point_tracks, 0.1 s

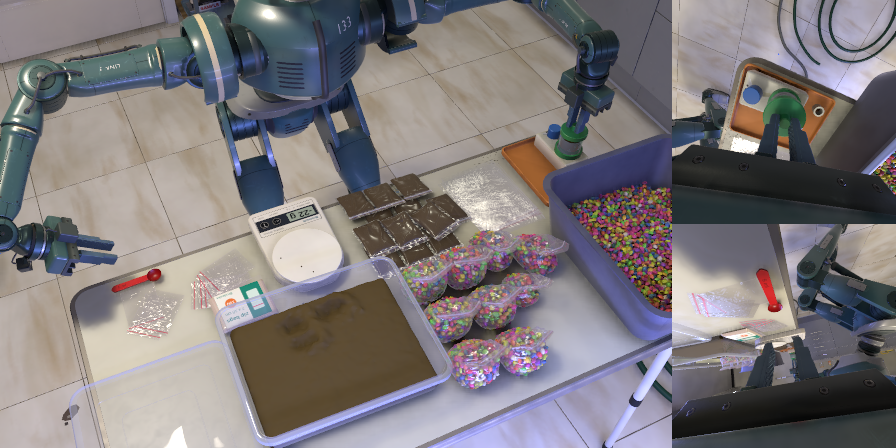R -446 55 1450, 76 16 63, -37 -70 62, 27. L 533 -221 1645, 2 64 76, 55 63 -55, 15. Base. Camera 1233, -2 -65 -76
0: (45.6, 242.5, 1.374)
1: (109.3, 259.9, 1.435)
2: (105.2, 242.7, 1.464)
10: (587.6, 80.8, 1.553)
11: (580.3, 127.8, 1.635)
12: (569.0, 119.2, 1.654)
base: (0.000, 0.000, 0.000)

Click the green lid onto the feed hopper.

0: (45.6, 242.6, 1.374)
1: (109.3, 260.0, 1.435)
2: (105.2, 242.8, 1.464)
10: (590.7, 79.7, 1.557)
11: (578.4, 126.4, 1.640)
12: (571.9, 121.4, 1.651)
